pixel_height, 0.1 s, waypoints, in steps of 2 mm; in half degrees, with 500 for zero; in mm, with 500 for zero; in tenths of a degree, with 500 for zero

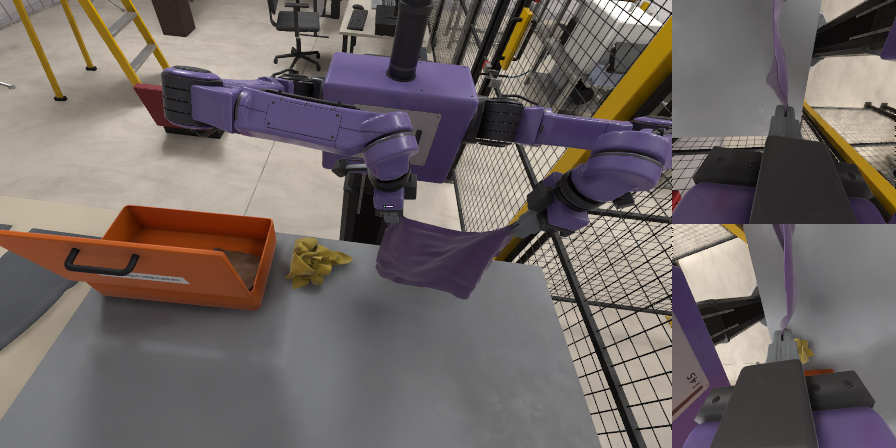R 136 477 406, 23 96 14, -13 17 -98, 2. L 384 465 369, -13 98 18, 21 -15 97, 2. Base. Camera 1657, 4 78 62, 100 -4 0

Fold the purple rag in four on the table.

R390211593501501504498 L517229594502493501498 B500500500
